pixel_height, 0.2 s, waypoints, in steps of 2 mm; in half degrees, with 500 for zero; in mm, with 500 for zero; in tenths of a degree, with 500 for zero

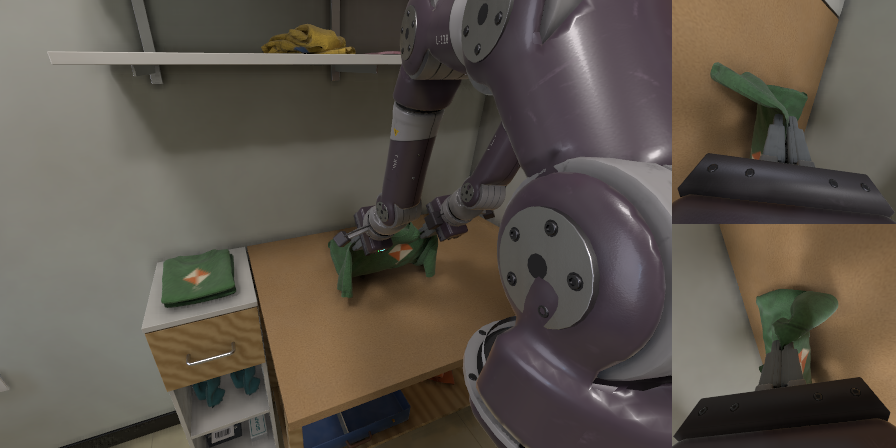R 233 388 707, -23 74 63, 27 68 -69, 4. L 54 385 645, -25 72 64, -25 -69 68, 7. Base. Camera 1322, 0 46 89, 100 0 0

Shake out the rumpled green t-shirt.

R434252448493500497496 L365266449499500500499 B500500500
